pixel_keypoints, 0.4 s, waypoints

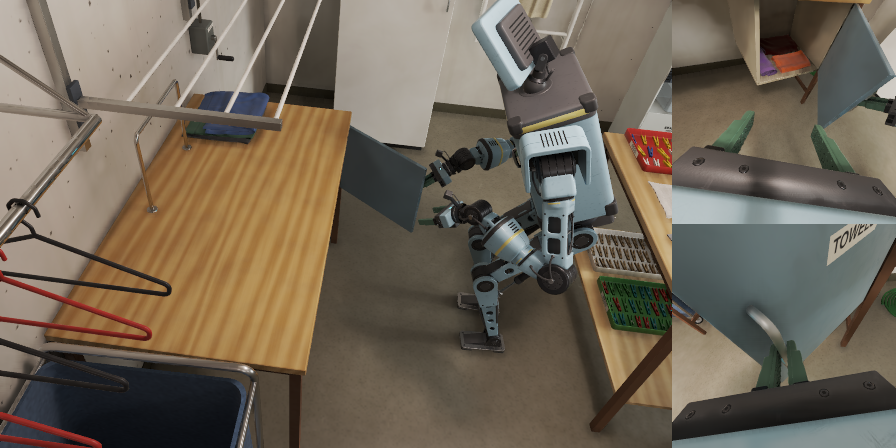R 348 -161 2198, -84 50 23, -21 -68 70, 10. L 333 -29 1887, -63 4 78, 67 -48 57, 80. Base. Camera 1994, 6 -72 -69

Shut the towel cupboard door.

R604427491578450493577447489 L618484500 B500500500
